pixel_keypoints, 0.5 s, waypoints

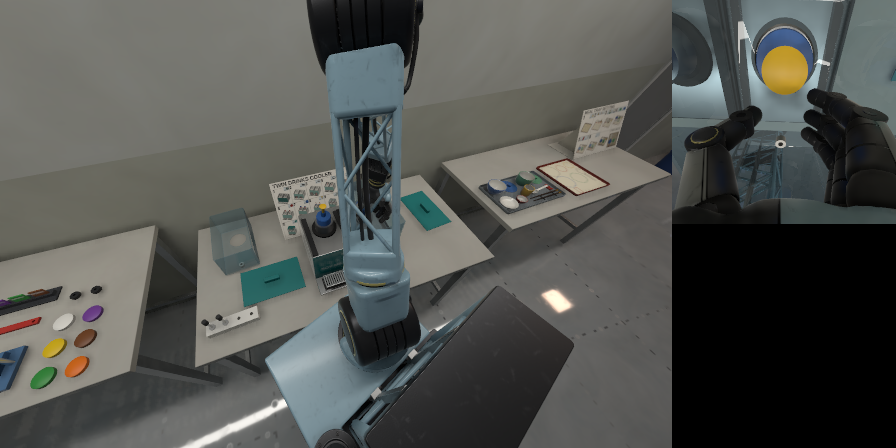R 140 -33 935, -1 62 78, 94 -26 21, 57, tips 0 -43 177, 30 38 179, 0 38 178, -30 38 178. Base. Camera 993, 0 -63 -78

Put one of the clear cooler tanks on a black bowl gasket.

R538448477527483483539478478t500511499i500488499m500488500r500489500
